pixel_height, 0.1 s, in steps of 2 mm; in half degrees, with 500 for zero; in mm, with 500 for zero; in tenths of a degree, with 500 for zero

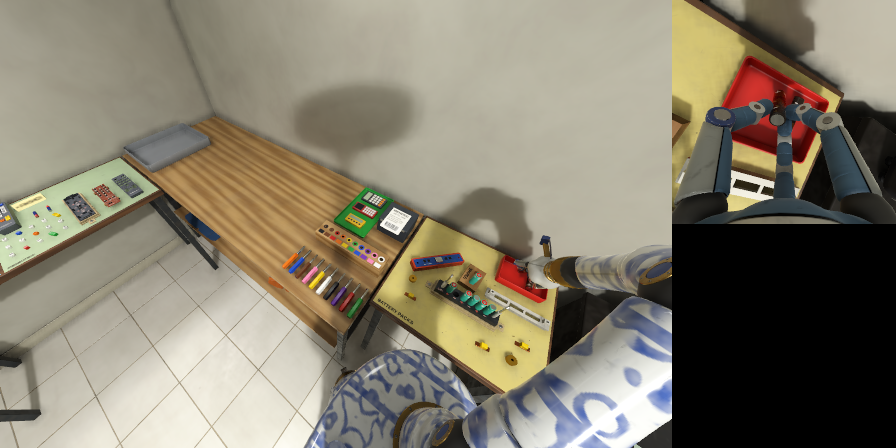R 634 665 343, 33 84 43, 80 0 -60, 11, tips 0 -23 147, 8 5 147, -7 5 146. Base. Camera 1505, 0 77 63, 100 0 0

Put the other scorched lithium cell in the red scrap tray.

R526274413486500511489t500508497i496495497m504495497 B500500500
